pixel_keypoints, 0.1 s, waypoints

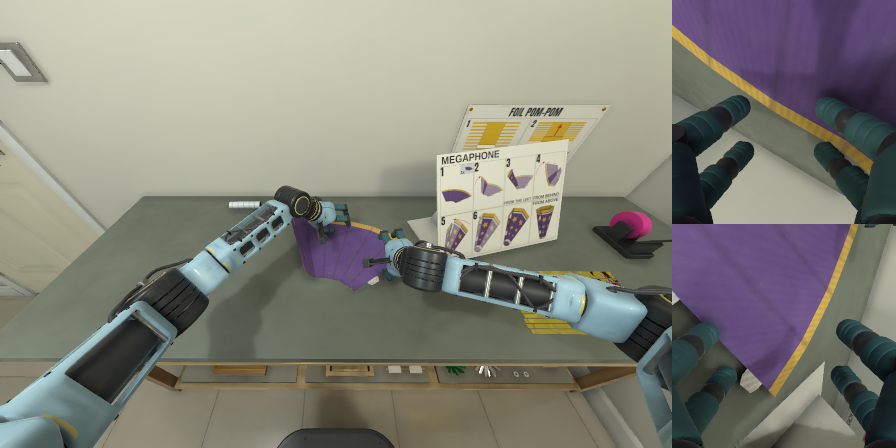R 145 76 607, -3 0 100, -12 -99 -1, 76, tips 18 -50 130, 19 42 131, -19 43 131, -19 -43 131. L 8 -6 721, 51 21 84, -84 33 42, 42, tips 18 28 130, 19 -30 131, -19 -30 131, -19 30 131. Base. Head 0 43. Camera 524, 0 -73 -68

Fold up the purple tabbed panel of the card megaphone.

R564546492551557494549513493t502511501i500500500m500500501r500499500 L480485511492504512512493504t502515502i500500500m500500500r500500500 B500500500
